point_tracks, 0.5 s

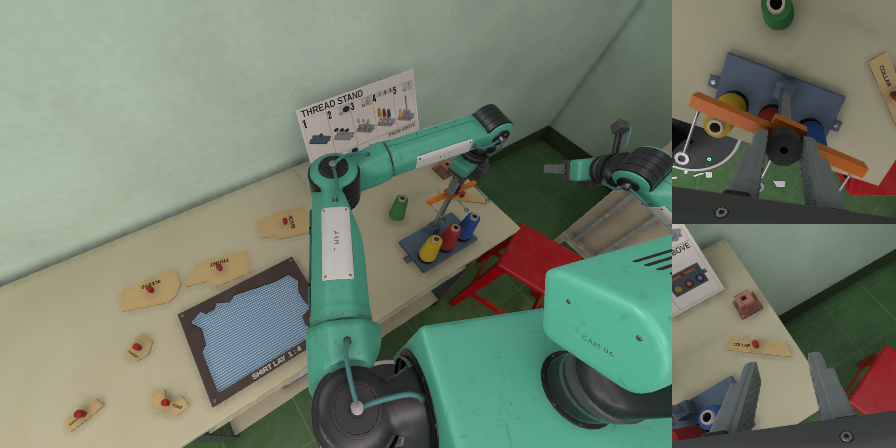R 580 -147 859, -15 -19 97, 99 -11 14, 41. L 325 -101 895, -6 55 83, 74 -54 41, 28. Base. Camera 913, 5 -55 -83
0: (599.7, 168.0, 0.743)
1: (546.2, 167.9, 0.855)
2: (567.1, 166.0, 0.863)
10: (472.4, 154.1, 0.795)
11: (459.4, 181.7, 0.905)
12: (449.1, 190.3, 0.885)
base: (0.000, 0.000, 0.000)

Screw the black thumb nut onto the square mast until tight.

0: (599.8, 168.0, 0.743)
1: (546.3, 167.9, 0.855)
2: (567.2, 166.0, 0.863)
10: (472.2, 154.0, 0.795)
11: (457.8, 187.3, 0.893)
12: (450.5, 185.0, 0.896)
